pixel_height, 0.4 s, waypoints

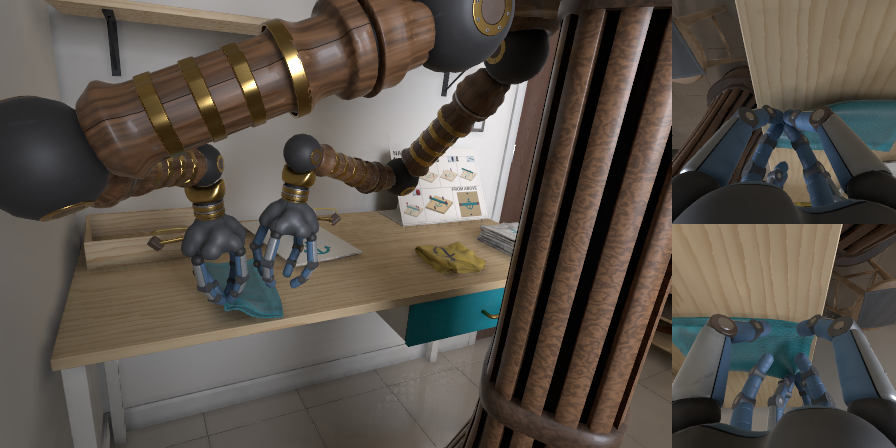R -100 427 876, -14 99 -7, -35 -12 -93, 57, tips 0 -39 179, 38 0 179, 0 38 179, -38 0 179. L -209 444 801, 12 99 6, -92 9 38, 6, tips 0 12 178, 13 -1 178, -1 -14 179, -14 -1 177. Base. Camera 498, 2 32 95, 100 -7 0

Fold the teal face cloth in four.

R282267076502500498551t500474500i527500500m500527500r473500500 L223300042499500501494t500475482i464501471m501538471r534501475 B500500500
